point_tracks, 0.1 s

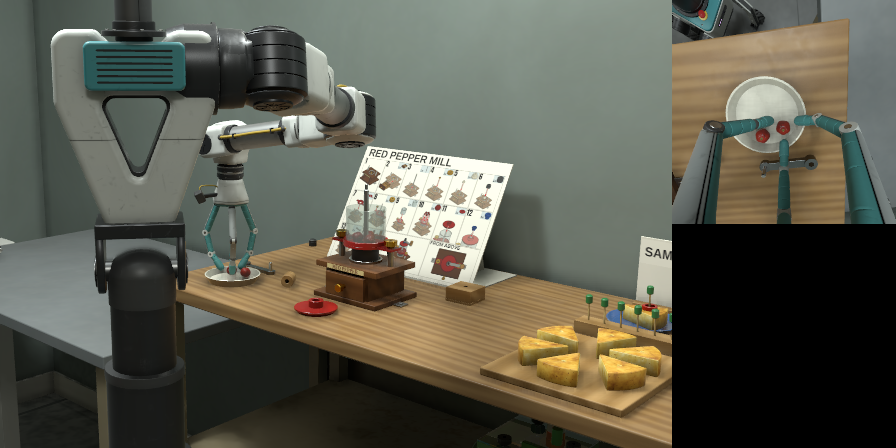R -237 96 2070, -1 98 21, -18 -21 96, 37, tips 0 -24 199, 21 12 200, -22 13 199. Base. Camera 566, 1 -98 -21
0: (229.8, 213.6, 2.044)
1: (231.3, 268.7, 2.043)
2: (229.5, 262.2, 2.097)
3: (0.000, -0.024, 0.199)
4: (0.021, 0.012, 0.200)
5: (-0.022, 0.013, 0.199)
base: (0.000, 0.000, 0.000)

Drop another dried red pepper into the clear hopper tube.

0: (230.1, 215.9, 2.046)
1: (231.5, 270.7, 2.047)
2: (229.8, 264.7, 2.097)
3: (0.000, -0.022, 0.199)
4: (0.019, 0.011, 0.200)
5: (-0.020, 0.012, 0.199)
